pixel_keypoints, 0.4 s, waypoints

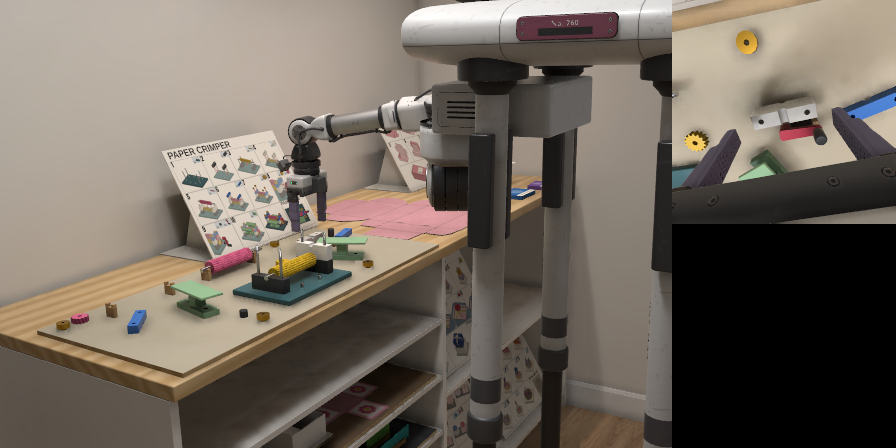R -66 -6 1925, 4 97 24, 53 -22 82, 104. Base. Camera 1381, -4 -97 -23

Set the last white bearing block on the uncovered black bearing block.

R471449505464526514483514497 B500500500
